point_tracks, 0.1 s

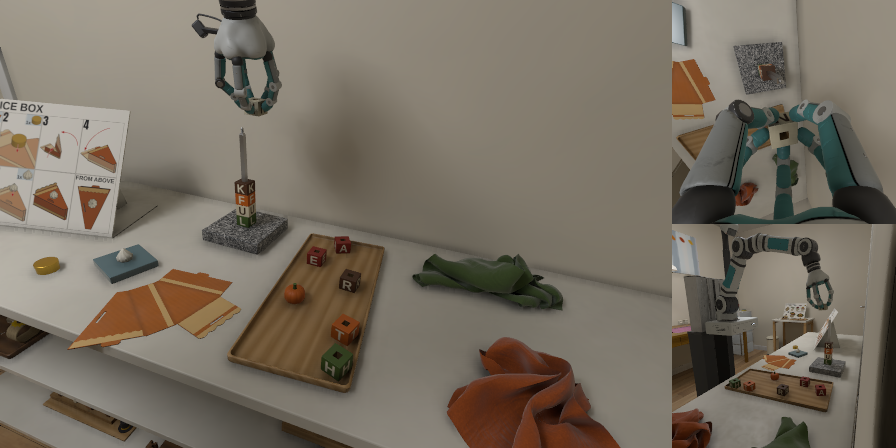R -164 -246 686, 0 72 69, 98 -12 13, 34, tips 0 -23 146, 23 -8 146, 14 20 146, -17 22 147, -25 -8 146. Base. Camera 431, 7 -89 -45
0: (242.0, 33.2, 0.604)
1: (239.2, 100.6, 0.683)
2: (266.5, 98.7, 0.690)
3: (0.000, -0.023, 0.146)
4: (0.023, -0.008, 0.146)
5: (0.014, 0.020, 0.146)
6: (-0.017, 0.022, 0.147)
7: (-0.025, -0.008, 0.146)
base: (0.000, 0.000, 0.000)

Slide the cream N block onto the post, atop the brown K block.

0: (234.6, 31.1, 0.621)
1: (234.4, 97.1, 0.698)
2: (253.9, 96.2, 0.705)
3: (0.000, -0.022, 0.145)
4: (0.022, -0.005, 0.146)
5: (0.010, 0.017, 0.145)
6: (-0.013, 0.016, 0.145)
7: (-0.021, -0.006, 0.144)
